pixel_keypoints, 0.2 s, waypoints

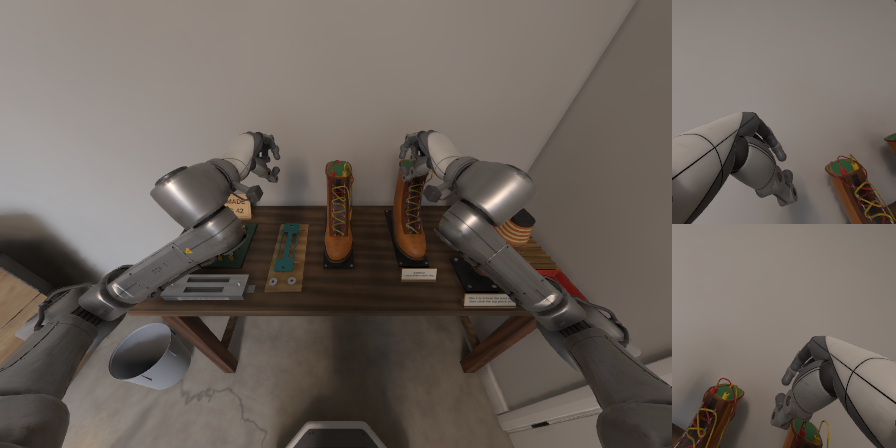R 158 -146 536, -35 4 94, -4 -100 3, 5, tips 17 36 122, 18 67 124, 7 47 79, -11 44 71. L -140 -143 536, 34 4 94, 0 100 -4, 5, tips 17 -35 122, 18 -67 124, 7 -46 80, -11 -43 72. Base. Head 0 42. Camera 612, 0 -74 -67

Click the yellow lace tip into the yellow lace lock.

R606381499566414499565403499t500499500i500500500m500500500r500499500 L403380495440418495440399496t500500500i500501501m500500500r500500500 B500500500
